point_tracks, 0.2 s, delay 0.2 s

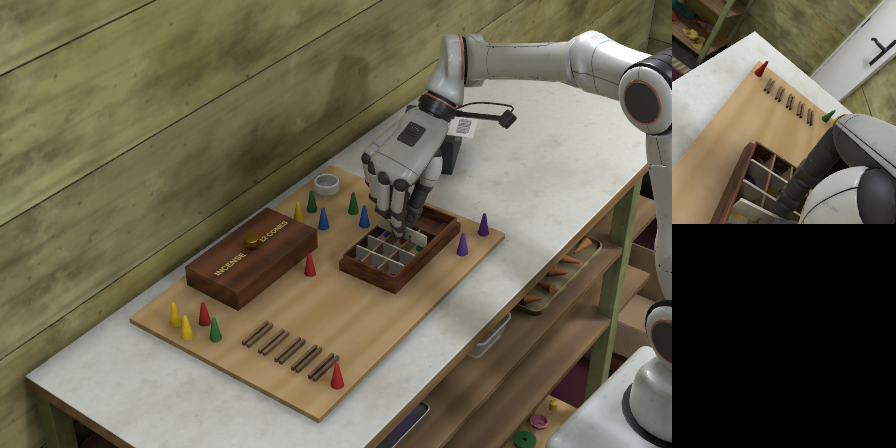R 112 3 1880, -8 82 57, -67 38 -64, 0, tips 21 56 176, 23 75 178, 9 64 90, -14 61 79, -32 59 72. Camera 1182, -2 -81 -59
0: (410.1, 164.3, 1.811)
1: (405.2, 222.5, 1.886)
2: (397.7, 227.0, 1.874)
3: (0.021, 0.056, 0.176)
4: (0.023, 0.075, 0.178)
5: (0.009, 0.064, 0.090)
6: (-0.014, 0.061, 0.079)
7: (-0.032, 0.059, 0.072)

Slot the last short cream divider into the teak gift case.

0: (406.9, 164.0, 1.816)
1: (404.6, 223.0, 1.889)
2: (397.0, 227.6, 1.876)
3: (0.023, 0.070, 0.172)
4: (0.026, 0.061, 0.173)
6: (-0.014, 0.062, 0.079)
7: (-0.031, 0.059, 0.072)
